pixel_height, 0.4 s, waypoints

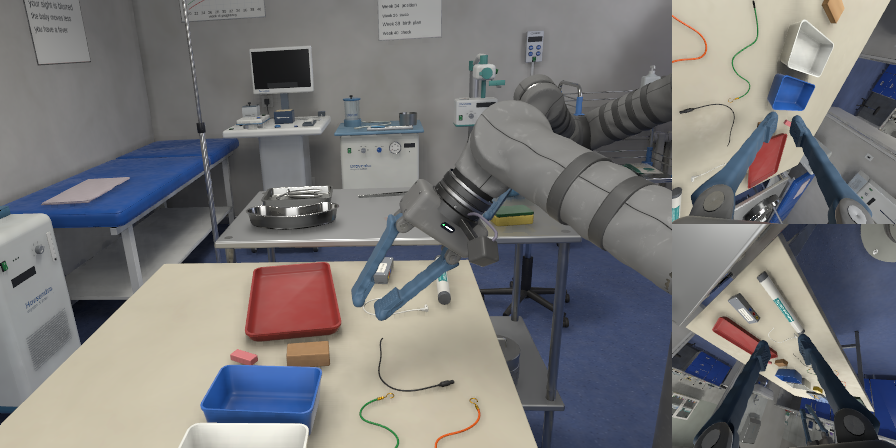R 271 327 1037, -54 82 -21, 77 37 -51, 45. L 30 309 605, -62 78 8, -78 -61 -10, 20. Camera 492, -2 32 95, 100 5 0

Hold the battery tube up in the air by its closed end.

R464231125524490494500 L392311143452545485500
